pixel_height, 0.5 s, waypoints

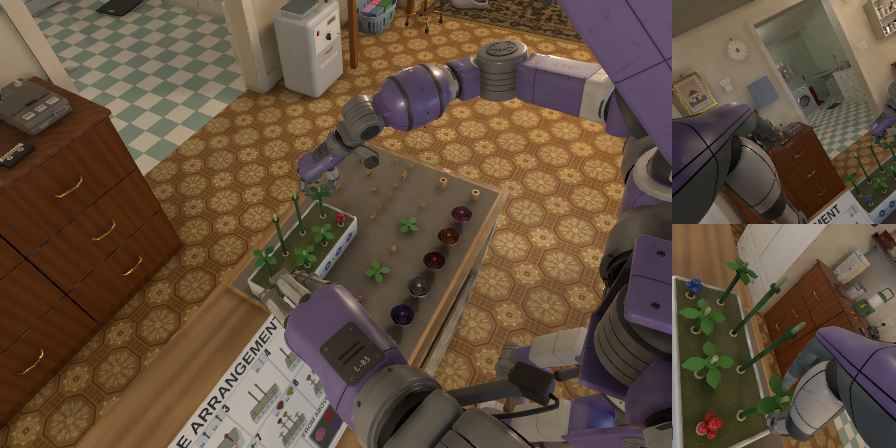R -89 746 688, -3 99 17, -97 1 -22, 14, tips 15 25 124, 15 66 125, 6 43 70, -10 40 63. L -35 407 191, -23 88 42, 60 47 -65, 96, tips 15 12 123, 21 -106 124, 4 -106 125, -13 -107 122. Base. Camera 909, -5 78 62, 100 7 0

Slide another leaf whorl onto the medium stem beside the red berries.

R318190161500500500499m500500500r500500500 L327326501
